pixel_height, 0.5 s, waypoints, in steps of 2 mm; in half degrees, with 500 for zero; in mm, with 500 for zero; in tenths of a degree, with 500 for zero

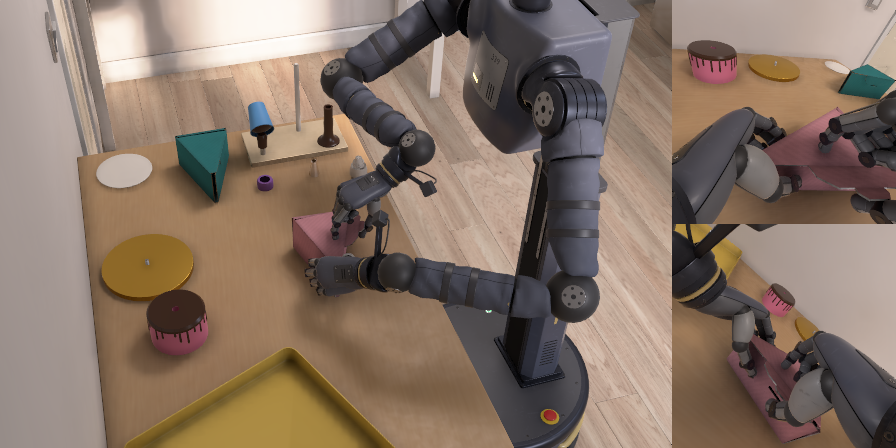R 25 1226 1350, -24 97 -10, -89 -26 -38, 29, tips 15 16 124, 15 77 125, 6 43 74, -10 40 66, -22 39 60. L -15 1268 1304, -11 65 75, 99 0 14, 37, tips 15 -17 124, 21 -71 126, 4 -68 126, -13 -63 122, -28 -65 109. Base. Camera 2167, 0 66 75, 100 0 0

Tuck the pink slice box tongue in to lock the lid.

R351234471503499495520t499489500i500518499m500500500r500500500l500500500 L329263450500501500485t500478495i500514497m500505499r500501500l500499500 B500500500
